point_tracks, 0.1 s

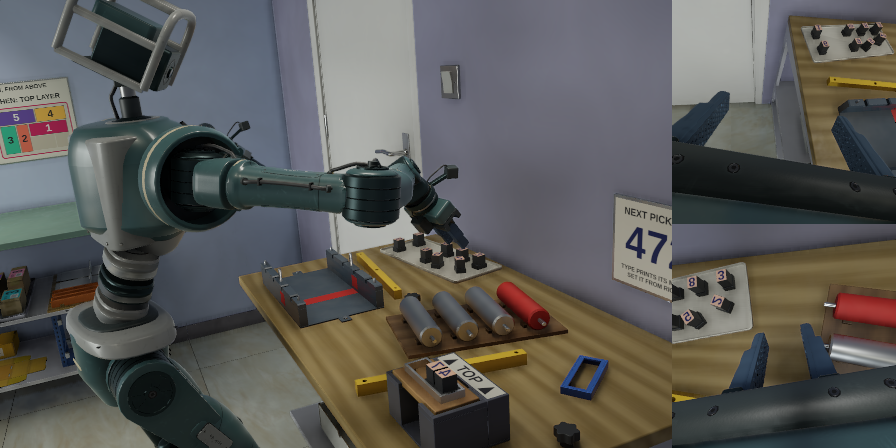R 254 34 1327, 60 62 51, 51 19 -84, 36. L -188 -131 1743, 82 52 23, 10 26 -96, 110. Base. Camera 1353, -10 -96 -27
0: (424.3, 203.2, 1.266)
1: (445.6, 236.1, 1.350)
2: (463.1, 241.5, 1.304)
10: (231.1, 152.8, 1.716)
11: (267.9, 180.8, 1.681)
12: (268.1, 171.9, 1.806)
base: (0.000, 0.000, 0.000)

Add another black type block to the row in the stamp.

0: (423.7, 197.7, 1.339)
1: (448.5, 230.9, 1.413)
2: (461.7, 236.7, 1.363)
10: (231.2, 152.9, 1.716)
11: (267.9, 180.9, 1.681)
12: (268.2, 172.1, 1.806)
